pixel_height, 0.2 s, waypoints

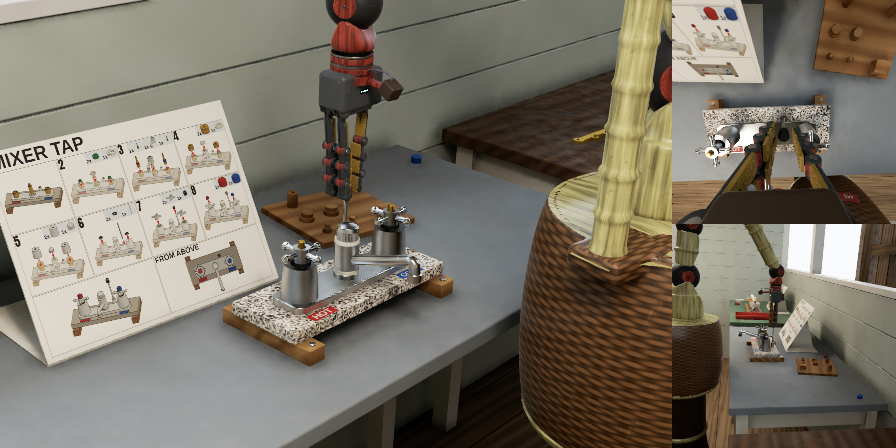R 44 626 1595, 1 100 0, 67 -1 74, 26. Base. Camera 810, 2 40 92, 100 -4 0

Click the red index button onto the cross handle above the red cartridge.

R346181184500500500500 B500500500
